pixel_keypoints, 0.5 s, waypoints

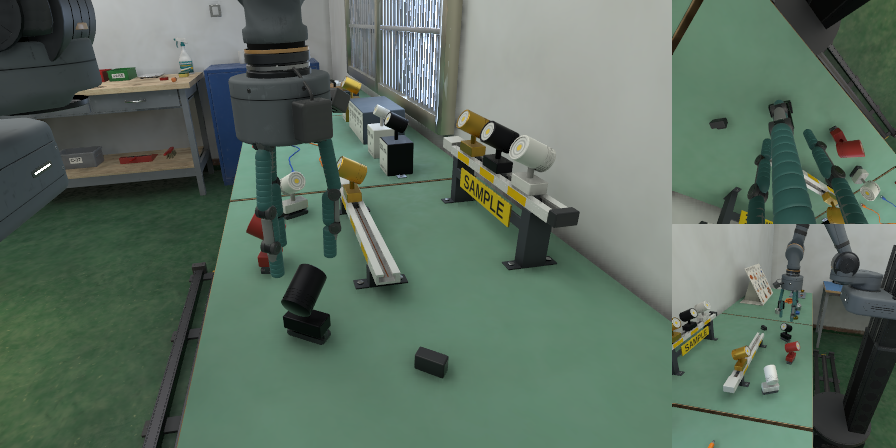R -48 29 512, 4 90 44, -100 7 -4, 66. Camera 382, -5 -90 -44

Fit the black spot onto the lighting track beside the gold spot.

R456466555499593548431601550
